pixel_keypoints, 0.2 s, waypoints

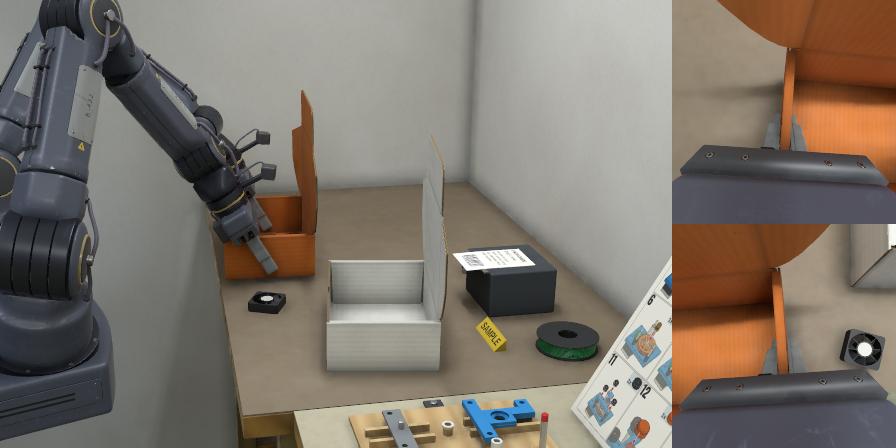R -115 69 1600, 49 80 34, 12 32 -94, 9. L -140 -4 1817, 50 80 33, 12 32 -94, 9. Base. Camera 1459, 0 -95 -32

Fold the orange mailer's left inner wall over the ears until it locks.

R399473504435552502436559505 L399420503432497504431491501 B500500500
